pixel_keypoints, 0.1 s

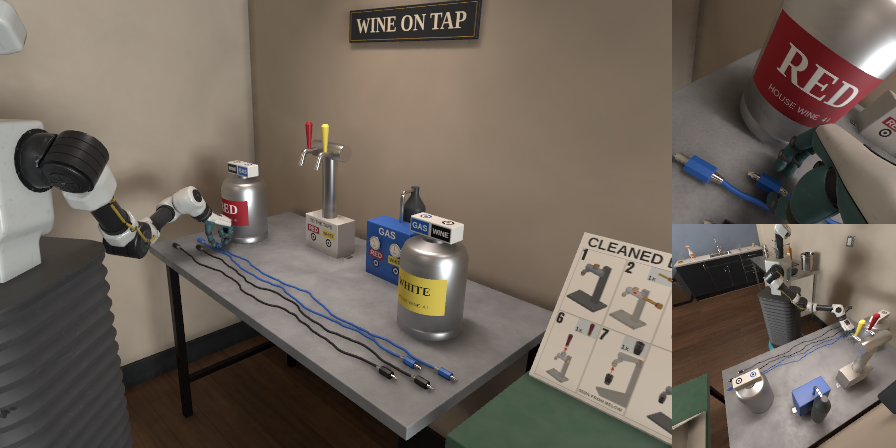R -405 62 1692, -4 89 46, 74 -28 61, 24, tips 15 27 125, 24 66 125, 6 67 125, -10 40 66, -22 39 60. Base. Camera 1363, 1 -95 -32

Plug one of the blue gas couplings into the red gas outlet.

R381480500376530498390522502t500500500i500499500m500500500r500500500l500500500 B500500500
